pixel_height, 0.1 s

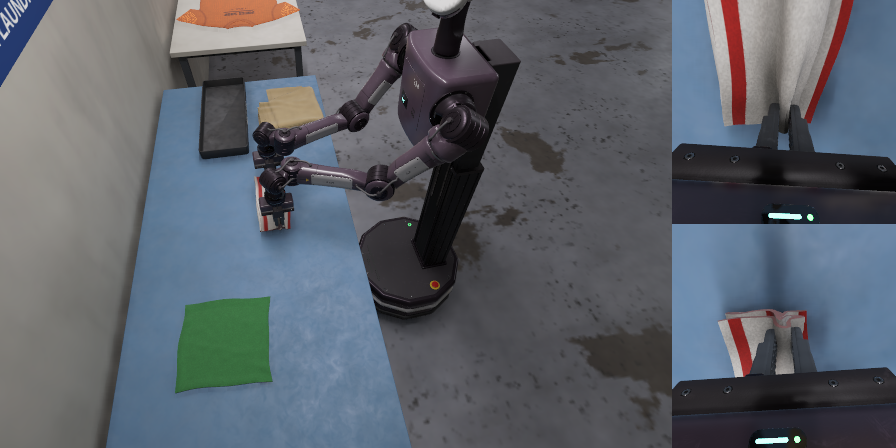R -251 1074 1045, -2 100 0, 97 2 23, 16. L -201 1077 826, -2 100 0, 97 2 23, 10. Base. Camera 1105, 0 80 60, 100 0 0

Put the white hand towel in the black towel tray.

R270174039500500501494 L278220036499500502495 B500500500
